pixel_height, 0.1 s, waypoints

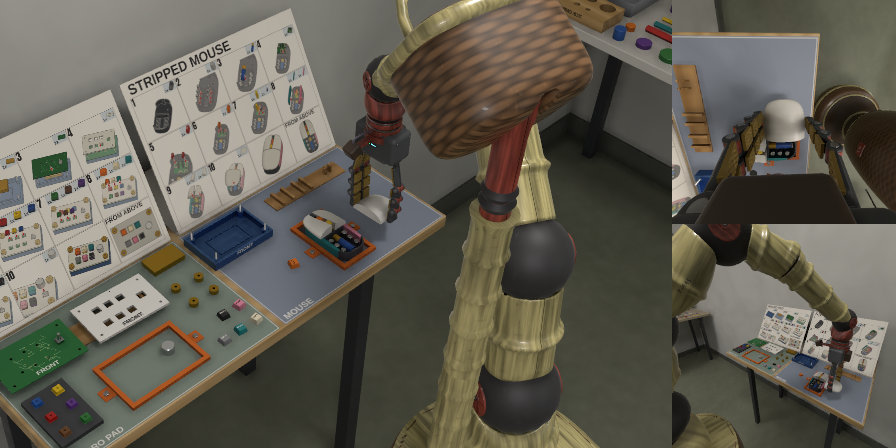R 148 1252 1453, 1 100 -1, 74 -1 -67, 67. Base. Camera 1327, 4 67 74, 100 -6 0

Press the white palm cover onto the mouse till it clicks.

R369204076500539501493 B500500500
